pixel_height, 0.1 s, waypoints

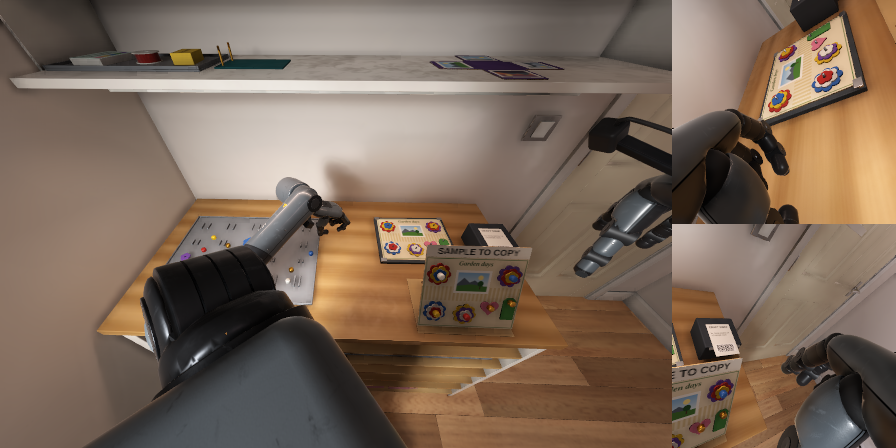R 360 234 197, 0 100 0, 81 0 59, 96, tips 17 -13 122, 29 106 123, 6 107 125, -18 107 121. L -12 546 523, 1 100 4, -89 3 -46, 15, tips 17 -24 108, 26 -67 109, 6 -44 75, -13 -40 67. Base. Head 54 44. Camera 624, 0 70 71, 100 0 0

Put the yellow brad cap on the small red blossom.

R600245389500500500500 L316230077499481500501t500499500i500502500m500500499r500500499 B500500500 E499500
